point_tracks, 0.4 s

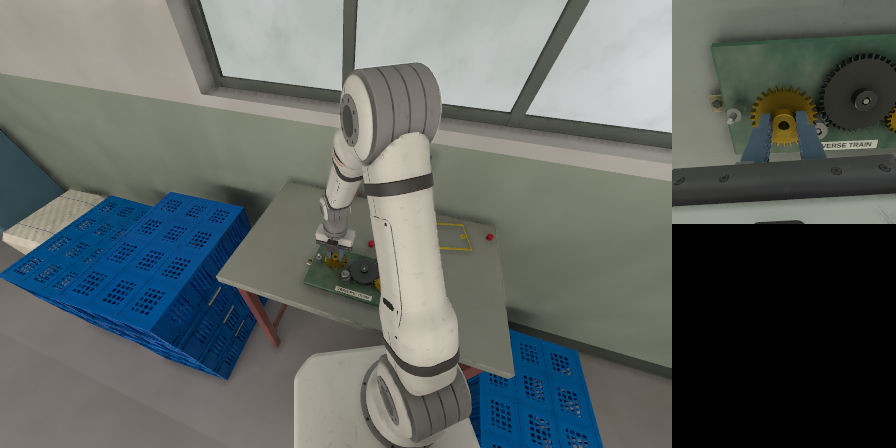R -1 105 812, 1 68 74, 96 20 -19, 25. Base. Camera 753, 0 -67 -74
0: (334.5, 231.1, 0.724)
1: (328.3, 253.3, 0.817)
2: (341.4, 256.4, 0.808)
base: (0.000, 0.000, 0.000)

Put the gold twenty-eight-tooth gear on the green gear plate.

0: (334.3, 231.8, 0.726)
1: (331.5, 254.7, 0.817)
2: (337.5, 256.1, 0.813)
